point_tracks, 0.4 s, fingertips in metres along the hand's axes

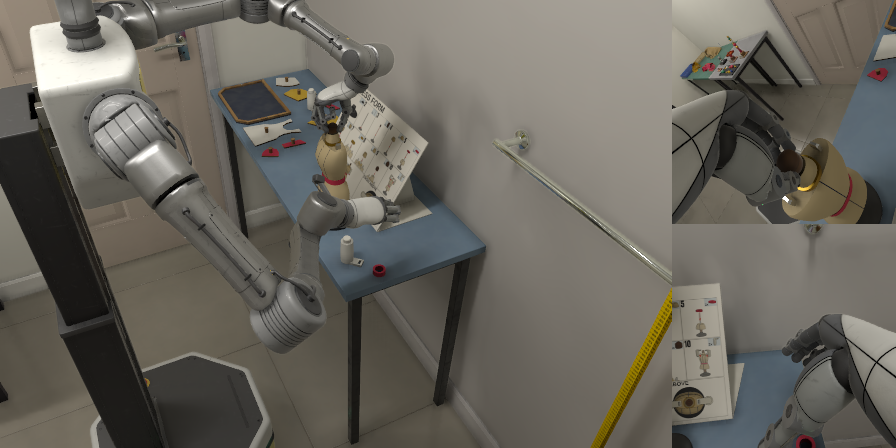R 85 -26 1476, 9 17 98, 98 -17 -6, 100, tips 9 -7 134, 24 109 135, 7 109 135, -11 110 131. L -9 -260 1562, 1 77 64, 98 13 -16, 19, tips 16 -33 134, 25 -70 135, 7 -66 134, -11 -46 60. Base. Camera 1916, -1 -77 -64
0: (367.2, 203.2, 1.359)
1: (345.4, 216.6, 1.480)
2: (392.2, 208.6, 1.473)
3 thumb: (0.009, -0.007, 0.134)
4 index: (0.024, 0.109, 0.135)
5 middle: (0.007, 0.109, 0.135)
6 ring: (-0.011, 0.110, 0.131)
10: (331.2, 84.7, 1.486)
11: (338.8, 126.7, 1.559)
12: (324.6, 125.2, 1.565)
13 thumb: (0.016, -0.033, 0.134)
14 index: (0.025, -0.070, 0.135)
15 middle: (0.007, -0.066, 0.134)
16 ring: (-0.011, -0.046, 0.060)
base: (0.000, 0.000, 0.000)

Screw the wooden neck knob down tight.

0: (367.2, 202.9, 1.359)
1: (345.4, 216.4, 1.481)
2: (392.1, 208.4, 1.474)
10: (331.1, 84.5, 1.486)
11: (338.9, 126.3, 1.560)
12: (324.6, 124.7, 1.567)
13 thumb: (0.016, -0.032, 0.134)
14 index: (0.025, -0.071, 0.135)
15 middle: (0.007, -0.067, 0.135)
